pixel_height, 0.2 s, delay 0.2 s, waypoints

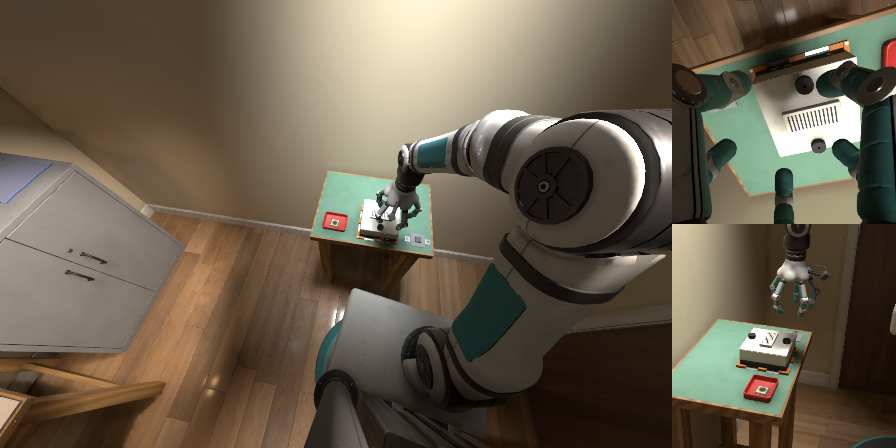R 199 645 423, 1 100 0, -17 0 98, 89, tips 0 -53 146, 50 -16 146, 31 43 147, -31 42 147, -50 -16 147. Camera 834, 0 86 51, 100 0 0

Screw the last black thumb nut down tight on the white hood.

R394218193499473500501t500499500i500500500m500500500r500500500l500500500
